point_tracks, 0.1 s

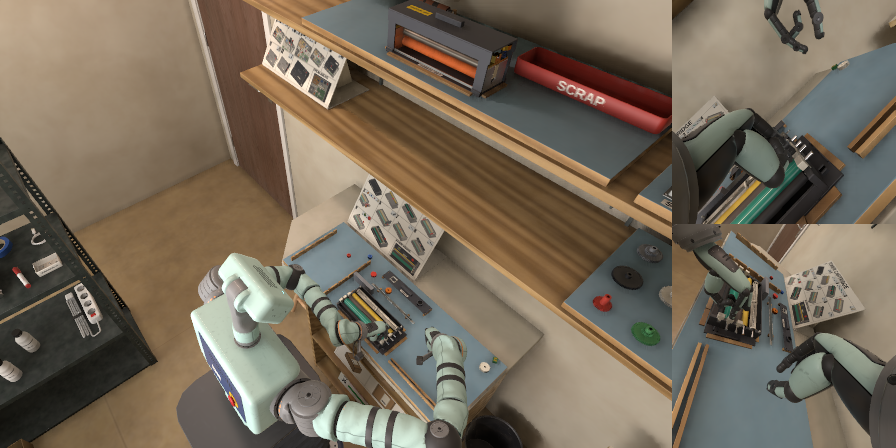R 295 389 1342, 4 67 74, -7 -74 67, 7, tips 13 26 104, 13 54 106, 5 36 62. L 168 388 1458, 39 55 74, -80 60 -3, 0, tips 18 -37 68, 14 -41 105, 5 -36 63. Base. Camera 1418, -3 -67 -74
0: (433.1, 327.4, 1.253)
1: (428.9, 349.7, 1.333)
2: (427.1, 341.8, 1.351)
3: (0.013, 0.026, 0.104)
4: (0.013, 0.054, 0.106)
5: (0.005, 0.036, 0.062)
10: (372.6, 322.6, 1.369)
11: (381.5, 337.5, 1.457)
12: (386.1, 334.0, 1.458)
13: (0.018, -0.037, 0.068)
14: (0.014, -0.041, 0.105)
15: (0.005, -0.036, 0.063)
base: (0.000, 0.000, 0.000)

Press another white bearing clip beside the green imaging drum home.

0: (433.9, 327.2, 1.255)
1: (429.6, 349.7, 1.335)
2: (427.7, 341.6, 1.353)
3: (0.013, 0.025, 0.104)
5: (0.006, 0.037, 0.062)
10: (373.7, 323.4, 1.377)
11: (381.6, 338.6, 1.466)
12: (386.2, 335.1, 1.467)
14: (0.014, -0.038, 0.104)
